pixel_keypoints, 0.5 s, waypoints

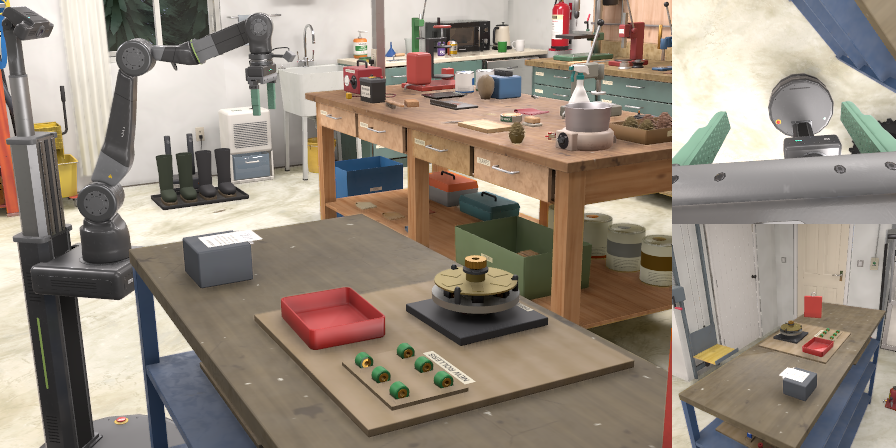R -201 -326 2419, 4 96 28, -27 28 -92, 110. Base. Camera 1705, -3 -96 -27

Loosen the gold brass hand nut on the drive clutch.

R425262500 B562637379
